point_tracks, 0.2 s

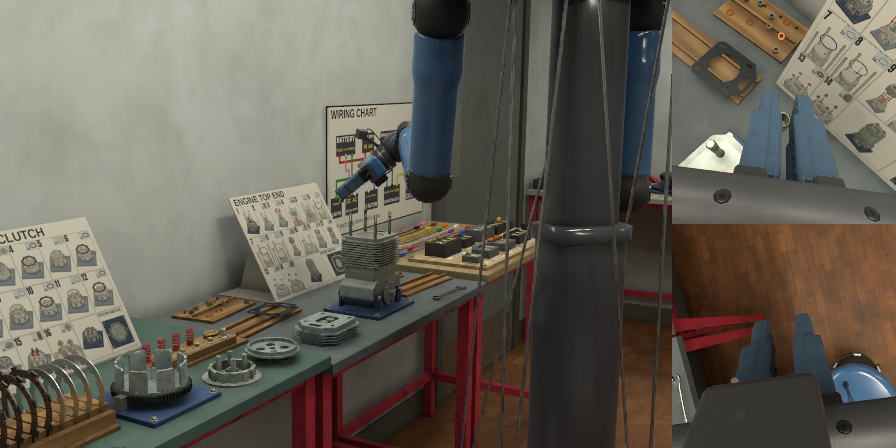R 730 -108 2156, 16 76 63, 80 27 -53, 17. L 16 -78 2157, -77 64 5, -7 -17 98, 11. Base. Camera 1349, 0 -99 -17
0: (627.0, 141.1, 2.081)
1: (617.0, 178.4, 2.166)
2: (631.5, 182.1, 2.146)
10: (377.8, 161.4, 2.151)
11: (340.7, 191.1, 2.172)
12: (341.6, 192.7, 2.142)
base: (0.000, 0.000, 0.000)

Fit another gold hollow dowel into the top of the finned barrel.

0: (627.0, 141.1, 2.081)
1: (616.9, 178.4, 2.166)
2: (631.5, 182.1, 2.146)
10: (393.2, 157.7, 2.158)
11: (356.4, 187.9, 2.173)
12: (357.3, 188.9, 2.153)
